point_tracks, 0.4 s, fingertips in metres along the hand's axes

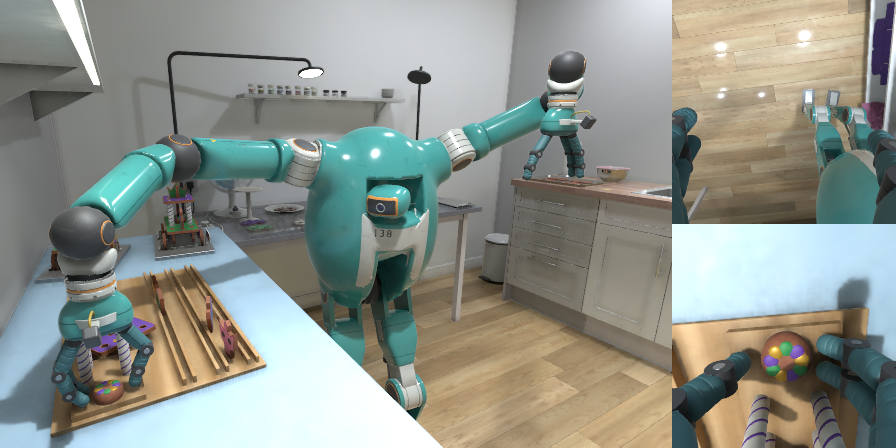R -338 239 587, 0 97 25, -87 12 -47, 50, tips 0 -34 145, 12 33 147, -12 33 146. L 515 -122 939, 0 97 25, -95 8 -31, 126, tips 0 75 145, 12 -74 147, -12 -74 147. Base. Camera 414, 0 -97 -25
0: (95.2, 310.0, 0.557)
1: (133.9, 376.4, 0.603)
2: (79.9, 391.3, 0.570)
3 thumb: (0.000, -0.034, 0.145)
4 index: (0.012, 0.033, 0.147)
5 middle: (-0.012, 0.033, 0.146)
10: (558.8, 119.4, 0.909)
11: (527.3, 172.8, 0.916)
12: (575.0, 170.4, 0.962)
13 thumb: (0.000, 0.075, 0.145)
14 index: (0.012, -0.074, 0.147)
15 middle: (-0.012, -0.074, 0.147)
base: (0.000, 0.000, 0.000)

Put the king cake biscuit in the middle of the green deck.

0: (95.0, 311.6, 0.558)
1: (132.8, 378.1, 0.604)
2: (80.6, 392.6, 0.572)
3 thumb: (0.000, -0.030, 0.145)
4 index: (0.012, 0.029, 0.147)
5 middle: (-0.012, 0.029, 0.147)
10: (558.8, 119.4, 0.909)
11: (527.3, 172.8, 0.916)
12: (575.1, 170.4, 0.961)
